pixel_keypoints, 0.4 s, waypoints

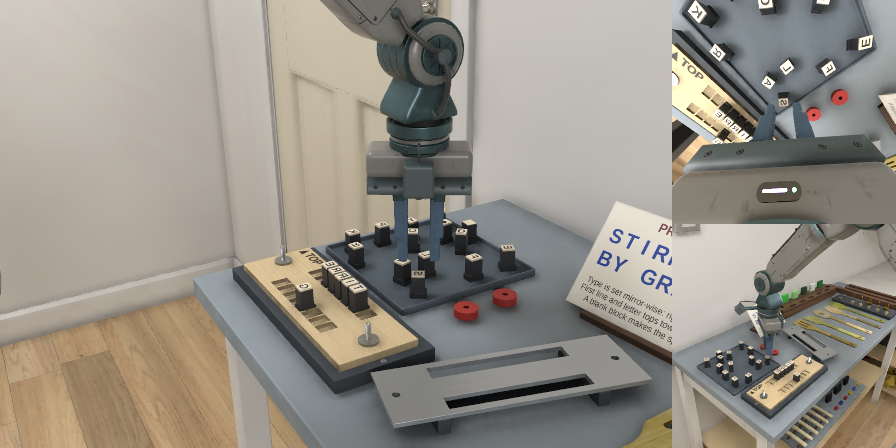R 94 27 873, 4 92 40, 99 1 -12, 24. Base. Camera 440, -5 -92 -39

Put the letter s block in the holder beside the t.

R582426516562572515601573516
